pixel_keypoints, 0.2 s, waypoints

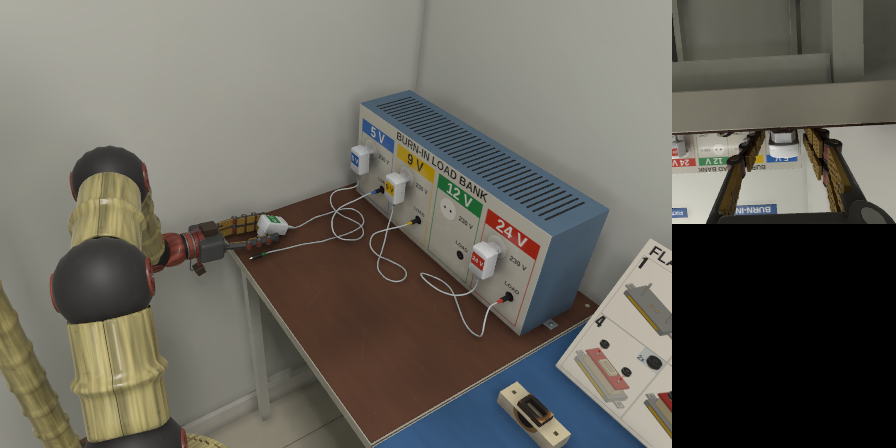R -177 14 1365, 84 -19 51, -52 -54 66, 61. Base. Camera 883, 1 -79 -62

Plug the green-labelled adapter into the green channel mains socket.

R382519497435520499421493499 B500500500
